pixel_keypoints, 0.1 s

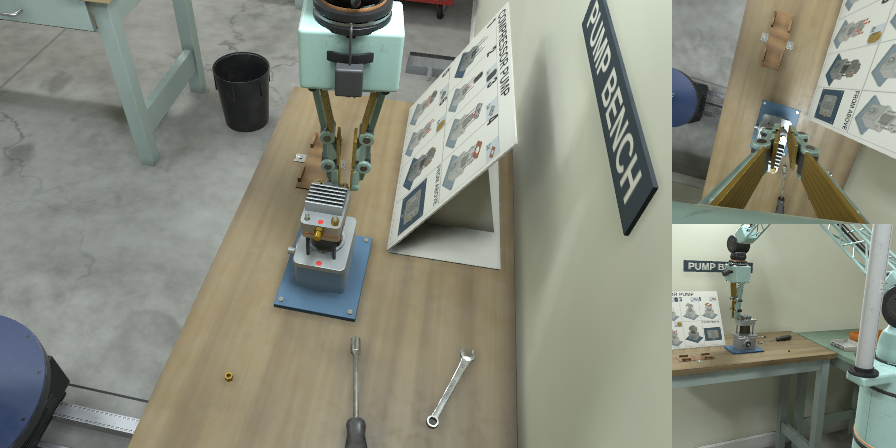R 14 -76 800, -2 68 73, 100 5 -2, 15. Base. Camera 725, 2 -68 -74

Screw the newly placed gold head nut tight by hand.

R510318500495424495517418504
